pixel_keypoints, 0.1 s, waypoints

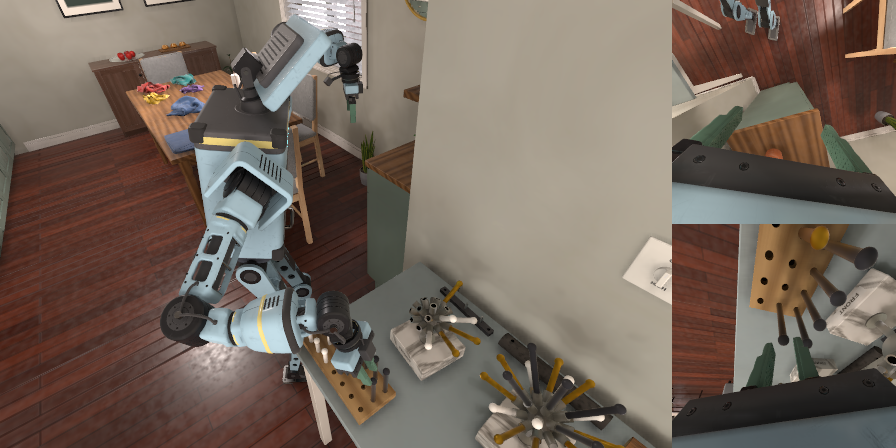R 77 349 804, 40 79 46, 42 -61 67, 27. L 59 -429 1332, 6 77 64, -8 -63 77, 110. Base. Camera 1742, -6 -77 -64

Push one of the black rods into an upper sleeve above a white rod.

R518686520533747517540720517 L513286500512324500516344500 B500500500
